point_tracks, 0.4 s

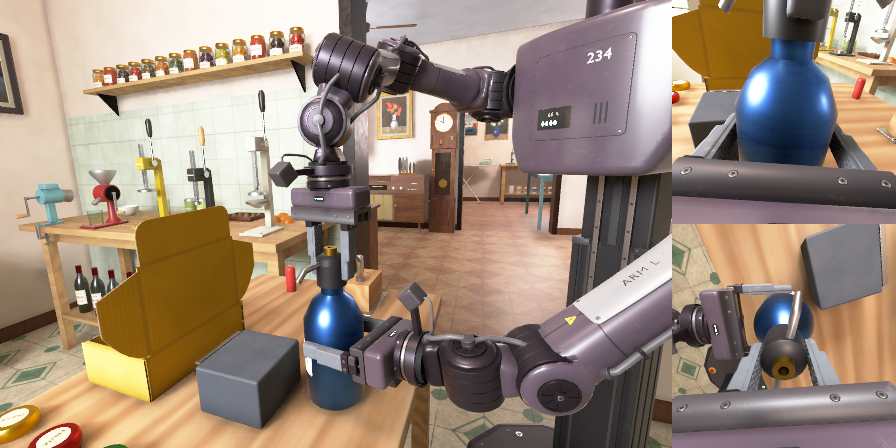R -6 66 503, 4 98 18, -82 -7 56, 45. L -4 172 522, -78 0 62, 61 -17 77, 92. Base. Camera 1126, -4 -98 -19
0: (328.0, 186.5, 0.481)
1: (349.6, 270.2, 0.485)
2: (314.3, 263.8, 0.521)
10: (402.7, 352.3, 0.447)
11: (353.1, 320.1, 0.565)
12: (308.2, 350.6, 0.479)
base: (0.000, 0.000, 0.000)

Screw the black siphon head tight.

0: (329.0, 187.9, 0.480)
1: (334.6, 274.4, 0.476)
2: (329.5, 262.9, 0.529)
10: (402.9, 352.6, 0.447)
11: (351.4, 321.5, 0.561)
12: (310.7, 349.4, 0.483)
